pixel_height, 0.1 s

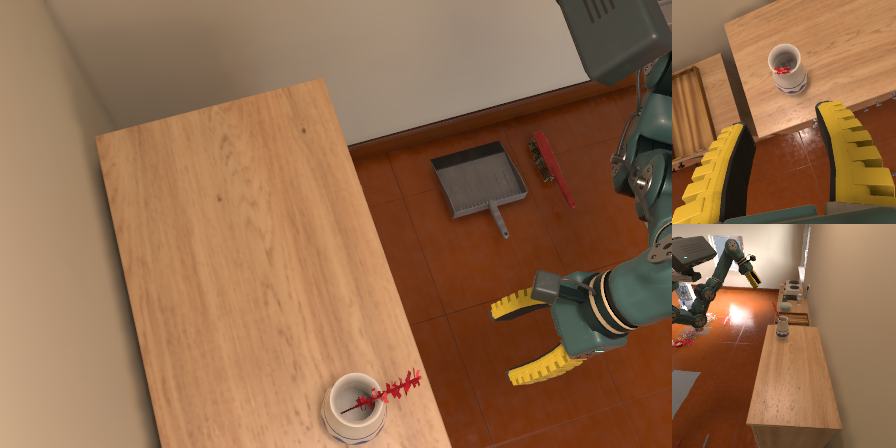R 209 860 183, -54 83 -11, -19 1 98, 55. Camera 1271, 1 93 36, 100 -1 0

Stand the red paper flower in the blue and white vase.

done
